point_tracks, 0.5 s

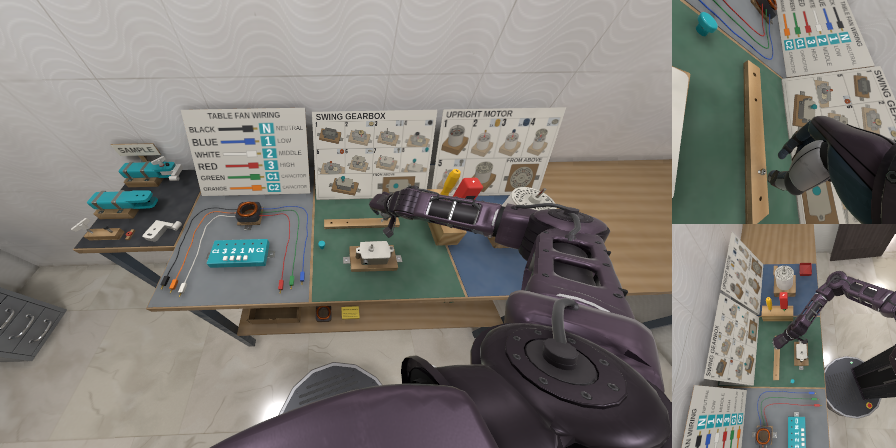R 147 -29 735, 27 36 89, -70 -57 44, 9, tips 13 24 104, 13 55 105, 5 37 62, -8 34 55, -18 33 49. Base. Head -17 52. Camera 1449, 0 -61 -79
0: (376.4, 196.9, 0.628)
1: (383.7, 216.6, 0.728)
2: (376.7, 211.7, 0.741)
3: (0.013, 0.024, 0.104)
4: (0.013, 0.055, 0.105)
5: (0.005, 0.037, 0.062)
6: (-0.008, 0.034, 0.055)
7: (-0.018, 0.033, 0.049)
base: (0.000, 0.000, 0.000)
head: (-0.297, 0.909)

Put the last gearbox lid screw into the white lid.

0: (376.0, 196.4, 0.630)
1: (383.5, 216.1, 0.730)
2: (376.6, 211.2, 0.743)
3: (0.013, 0.025, 0.105)
